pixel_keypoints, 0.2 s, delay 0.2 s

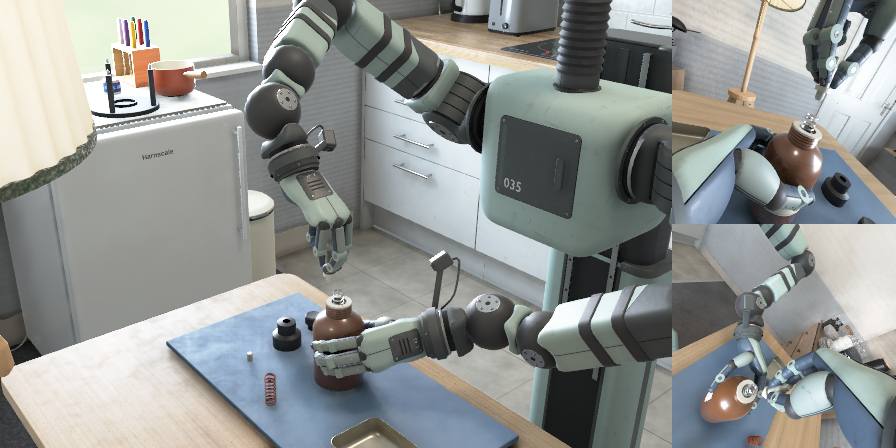R -8 48 955, 1 92 40, 61 31 -73, 2, tips 13 30 104, 20 46 105, 5 44 105, -8 36 47. L 5 150 1006, -70 6 71, 67 -30 68, 60, tips 13 -5 105, 18 -78 105, 4 -78 105, -10 -77 102. Base. Camera 1417, 0 -91 -40

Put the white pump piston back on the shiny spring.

R500426509497554507506561511t500510496i499494498m499495498r500500500 L571674500518653495486683505t501468495i499516500m500511499r500506500 B500500500
